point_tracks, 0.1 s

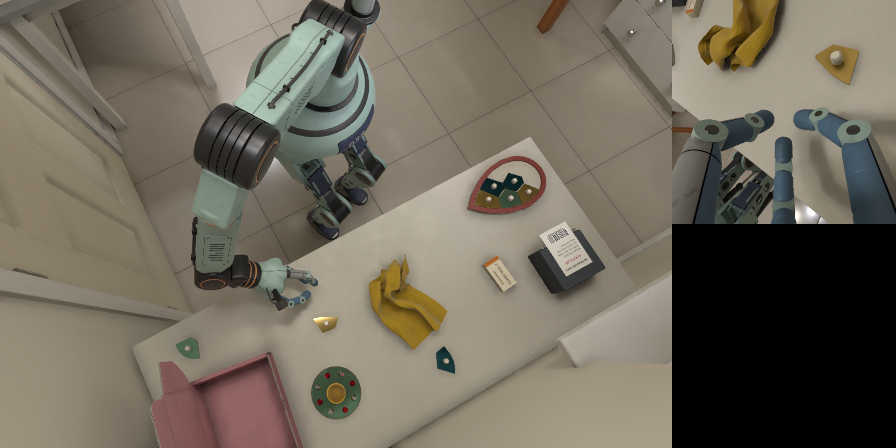R -69 147 1111, 73 23 64, -67 42 61, 22, tips 0 -19 147, 17 9 146, -17 9 147. Base. Camera 1933, 0 -26 -97
0: (264.4, 276.6, 1.034)
1: (311.7, 281.3, 1.098)
2: (300.6, 287.3, 1.124)
3: (0.000, -0.019, 0.147)
4: (0.017, 0.009, 0.146)
5: (-0.017, 0.009, 0.147)
base: (0.000, 0.000, 0.000)

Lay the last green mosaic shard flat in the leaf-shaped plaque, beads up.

0: (243.7, 274.3, 1.040)
1: (289.3, 292.9, 1.094)
2: (278.0, 294.5, 1.124)
3: (0.000, -0.019, 0.146)
4: (0.017, 0.009, 0.147)
